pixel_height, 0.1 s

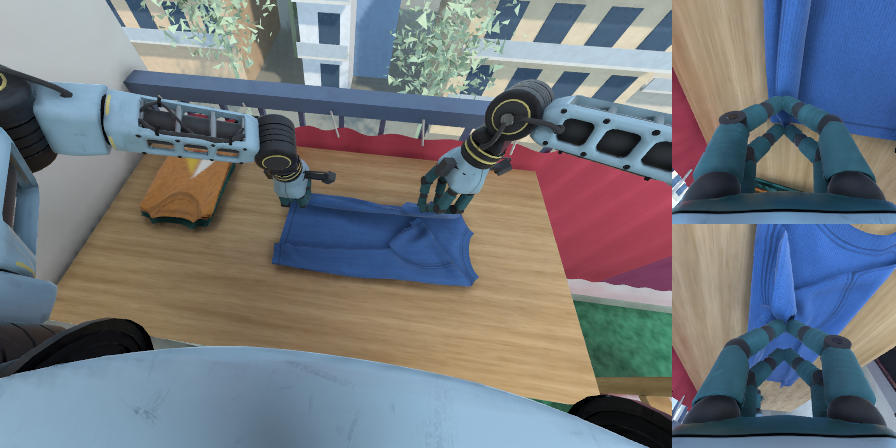R 195 456 306, -25 97 -5, 20 0 -98, 0, tips 19 -5 132, 19 10 132, -19 5 132, -19 -5 132. L -87 520 377, 4 97 25, -13 26 -96, 0, tips 19 3 131, 19 -6 131, -19 -7 133, -19 8 132. Base. Head 8 60. Camera 562, 0 87 50, 100 0 0

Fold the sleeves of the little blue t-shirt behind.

R429215091499483499500t500517492i500478489m500479488r500520489 L298196038503500500500t500475483i500537472m500539469r500463472 B500500500
